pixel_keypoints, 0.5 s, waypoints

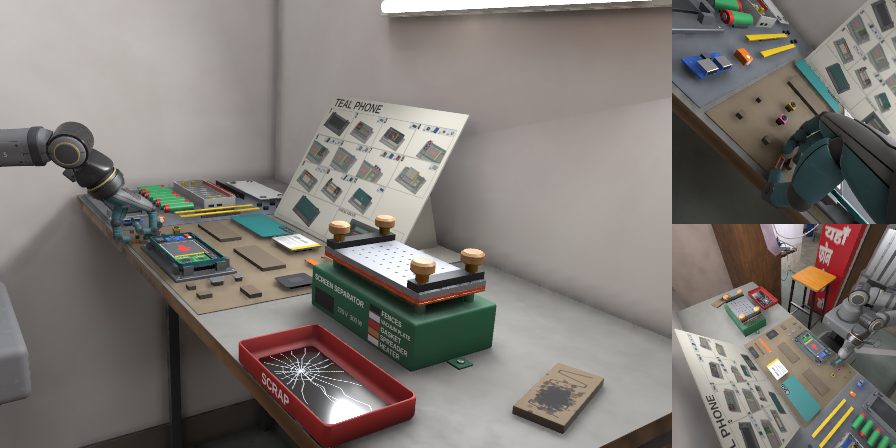R -368 35 1148, -5 96 26, 84 -10 53, 12, tips 14 22 91, 14 57 92, 5 37 62. Base. Camera 353, 4 -96 -26

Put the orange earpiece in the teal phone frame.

R300433500295528502309526498t501505500i501492500m500500500 B500500500
